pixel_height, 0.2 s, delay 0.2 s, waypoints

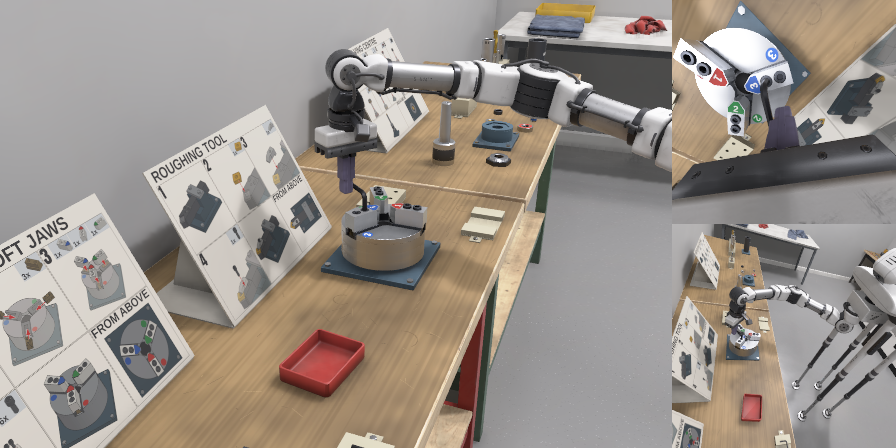R 15 526 1259, 0 100 -1, -85 -1 -53, 0. Base. Camera 688, 0 43 90, 100 1 0

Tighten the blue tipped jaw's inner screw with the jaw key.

R358181180500500500526 B500500500
